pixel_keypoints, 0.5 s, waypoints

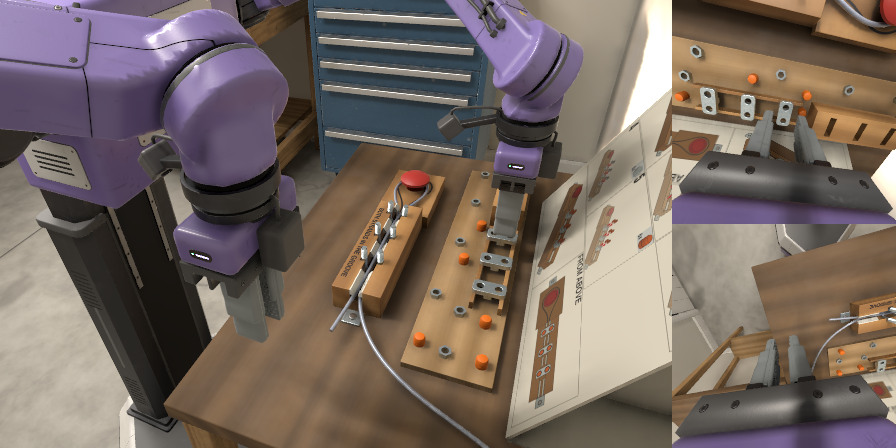R -68 80 446, 5 80 60, 43 -56 71, 18. L 231 -8 678, 5 79 61, 38 -58 72, 32. Base. Camera 472, -5 -80 -60

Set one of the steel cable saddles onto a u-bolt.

R401469499412657500434613499 L679395525668493522663525523 B500500500
